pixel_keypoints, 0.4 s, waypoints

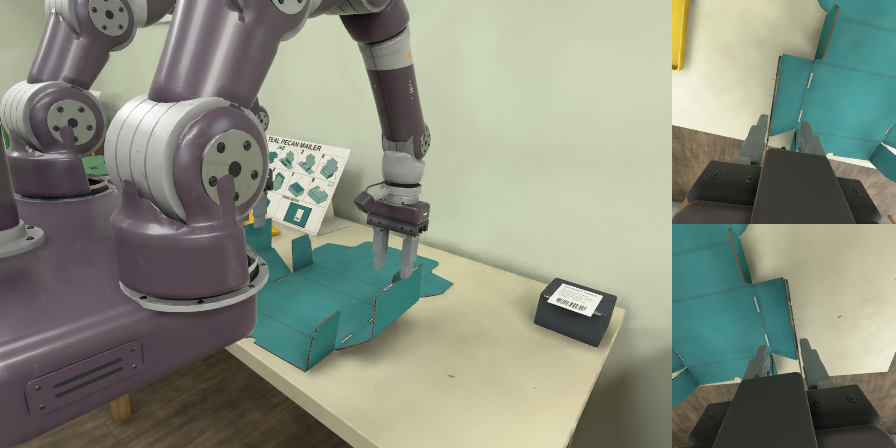R 102 75 733, -5 95 32, 80 23 -55, 45. L -196 -11 941, -5 95 31, 80 23 -56, 45. Base. Camera 451, 5 -95 -32

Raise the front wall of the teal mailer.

R573474399550573394580583417 L406407484420492468407481500 B500500500
